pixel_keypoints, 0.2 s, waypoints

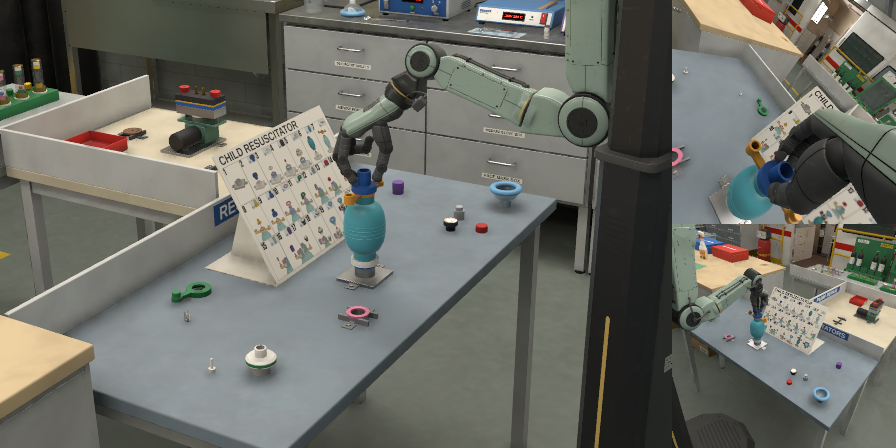R 58 -103 2190, 2 92 39, -100 -2 9, 30, tips 19 32 149, 30 80 150, 8 81 150, -13 48 80. Base. Camera 994, -2 -92 -39

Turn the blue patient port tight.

R527339501540422503514424497t500500500i500500500m500500500r500500500 B500500500
